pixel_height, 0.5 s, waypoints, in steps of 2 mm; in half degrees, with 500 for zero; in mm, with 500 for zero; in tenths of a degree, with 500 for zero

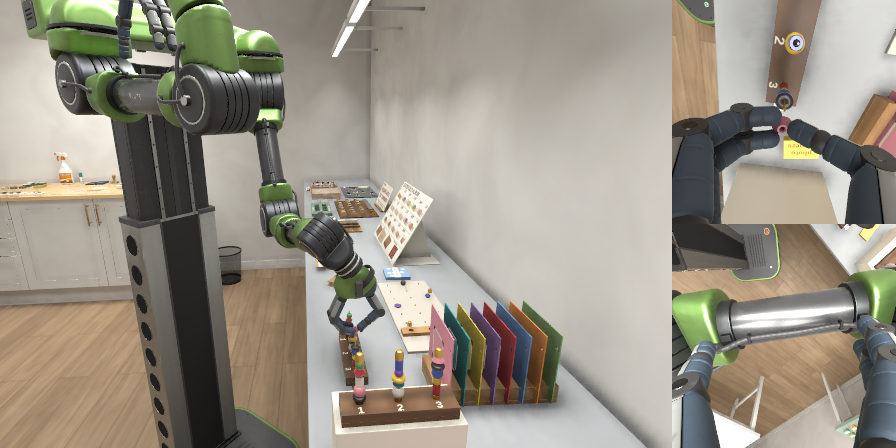R -338 -123 736, 0 100 0, 79 0 -61, 126, tips 0 -75 146, 12 74 147, -12 74 147. L 37 456 744, 1 100 0, 99 -1 17, 5, tips 0 11 130, 12 -11 131, -12 -10 131. Base. Camera 1437, 0 27 96, 100 1 0

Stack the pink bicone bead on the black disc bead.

R142045780 L355335483498500489495t500498498i500501499m500503498 B500500500
